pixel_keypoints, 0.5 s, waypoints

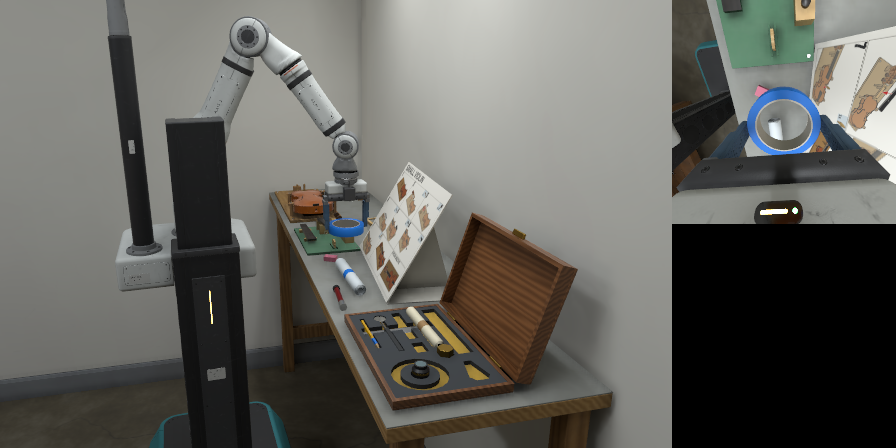R 29 -2 1613, 1 95 30, 97 -8 21, 99. Base. Camera 582, -1 -96 -29

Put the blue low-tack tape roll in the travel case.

R513463366492536368534530369 B500500500
